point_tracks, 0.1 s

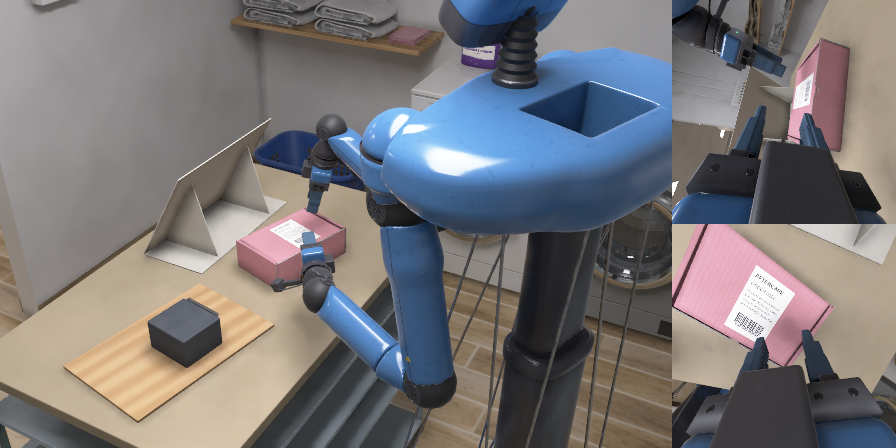R -59 -59 2032, -22 76 61, 2 -63 78, 47. L -63 54 1860, -13 -43 89, 9 89 44, 47. Base. Camera 1169, -1 -85 -52
0: (321.7, 162.9, 1.959)
1: (311.7, 208.3, 2.006)
2: (312.7, 192.6, 2.058)
10: (314.0, 270.3, 1.753)
11: (310.0, 258.1, 1.875)
12: (307.0, 233.2, 1.845)
base: (0.000, 0.000, 0.000)

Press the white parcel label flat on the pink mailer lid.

done
